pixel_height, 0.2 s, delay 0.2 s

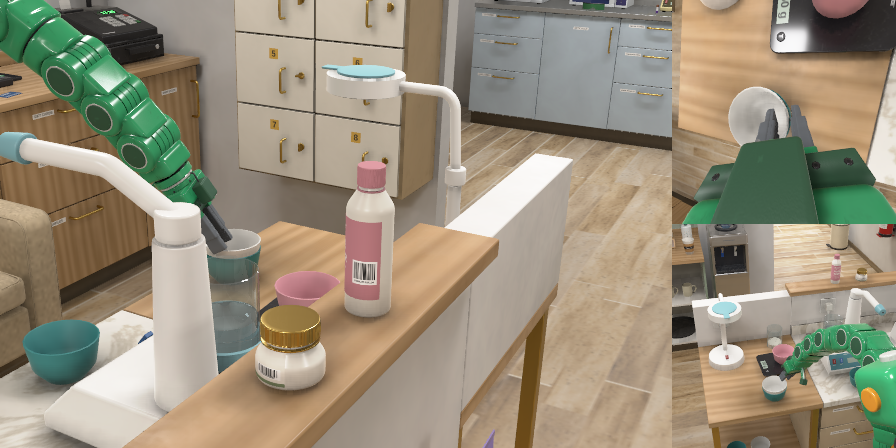R -197 566 1373, 52 85 6, -19 19 -96, 22. Camera 663, 1 36 93, 100 -1 0

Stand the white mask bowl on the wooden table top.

R220246085500500500500
